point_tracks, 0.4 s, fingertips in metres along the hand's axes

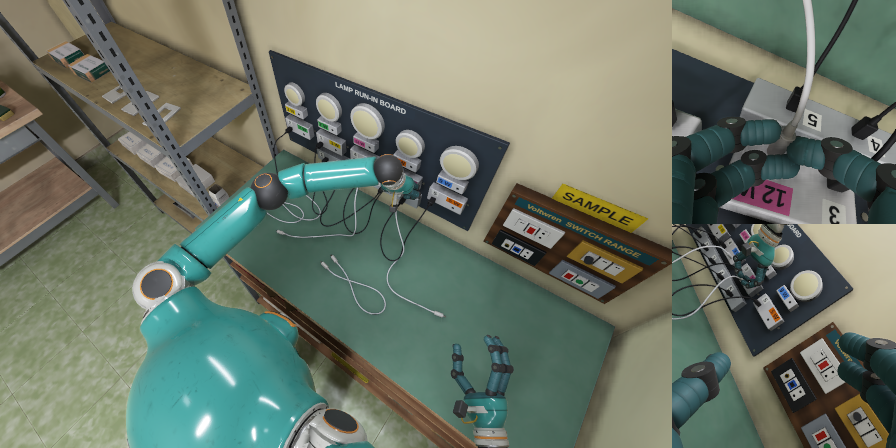R 295 263 720, 1 -87 49, 46 -43 -78, 79, tips 0 -48 146, 12 47 147, -12 48 147. L 207 -95 1035, 35 15 92, -92 -14 37, 0, tips 0 11 130, 12 -10 132, -12 3 129. Base. Camera 1024, -7 -55 -83
0: (485.1, 411.2, 0.661)
1: (456.2, 350.0, 0.758)
2: (492.4, 343.0, 0.682)
3 thumb: (0.000, -0.048, 0.146)
4 index: (0.012, 0.047, 0.147)
5 middle: (-0.012, 0.048, 0.147)
10: (395.5, 181.5, 0.924)
11: (399.5, 191.5, 1.039)
12: (406.0, 192.2, 1.032)
13 thumb: (0.000, 0.011, 0.130)
14 index: (0.012, -0.010, 0.132)
15 middle: (-0.012, 0.003, 0.129)
base: (0.000, 0.000, 0.000)

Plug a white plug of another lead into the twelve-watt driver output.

0: (485.1, 411.2, 0.661)
1: (456.1, 350.0, 0.758)
2: (492.6, 343.0, 0.681)
4 index: (0.012, 0.048, 0.147)
5 middle: (-0.012, 0.047, 0.146)
10: (395.9, 181.5, 0.925)
11: (399.9, 191.5, 1.040)
12: (406.4, 192.2, 1.032)
13 thumb: (0.000, 0.001, 0.124)
14 index: (0.012, 0.002, 0.125)
15 middle: (-0.012, 0.006, 0.126)
